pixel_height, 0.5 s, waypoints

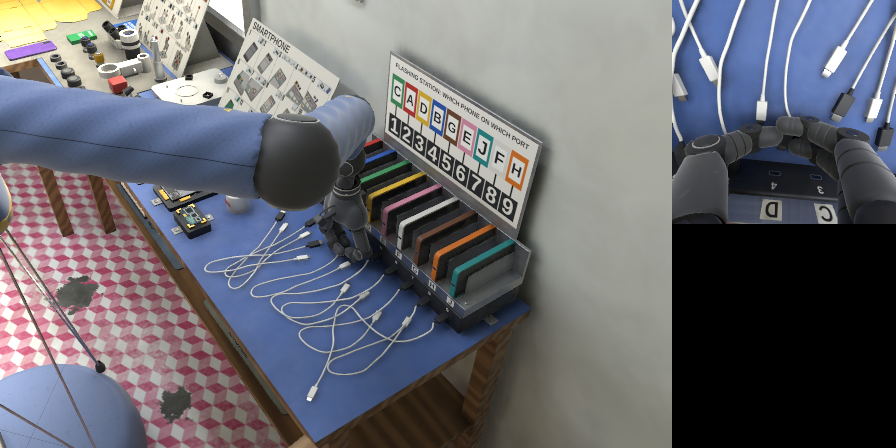R 36 992 1037, 2 100 3, -63 -1 78, 0, tips 0 -13 160, 15 0 158, -15 17 163. Base. Camera 1001, 1 66 75, 100 -1 0

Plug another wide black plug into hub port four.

R345251008500500500518t500491499i500517501m500508498 B500500500
